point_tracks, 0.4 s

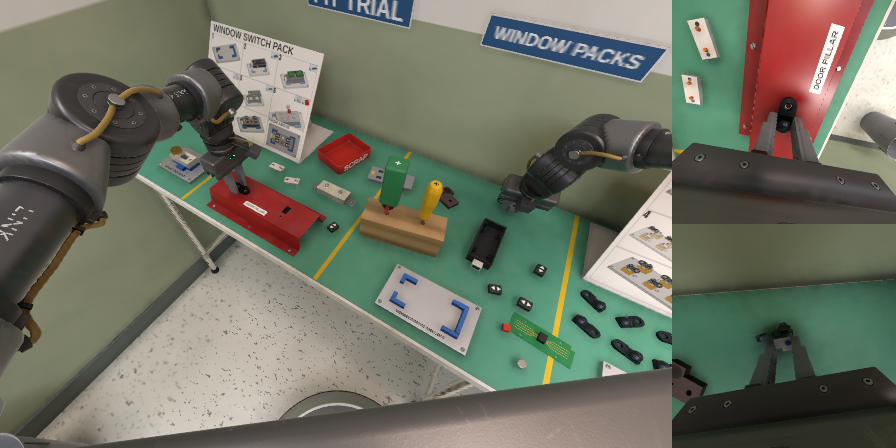R 464 -47 773, 15 28 95, 92 31 -24, 21. L -256 -102 767, 1 60 80, -54 68 -50, 21. Base. Head -6 53. Camera 607, 0 -60 -80
0: (532.9, 187.1, 0.659)
1: (502.5, 203.0, 0.778)
2: (519.1, 207.6, 0.768)
10: (222.3, 147.2, 0.671)
11: (231.5, 188.9, 0.757)
12: (242.5, 179.4, 0.777)
base: (0.000, 0.000, 0.000)
head: (-0.112, 0.925)

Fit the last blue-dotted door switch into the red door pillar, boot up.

0: (533.0, 187.3, 0.659)
1: (504.3, 203.5, 0.777)
2: (517.3, 207.2, 0.769)
10: (222.9, 148.4, 0.673)
11: (233.1, 188.8, 0.762)
12: (241.8, 181.2, 0.778)
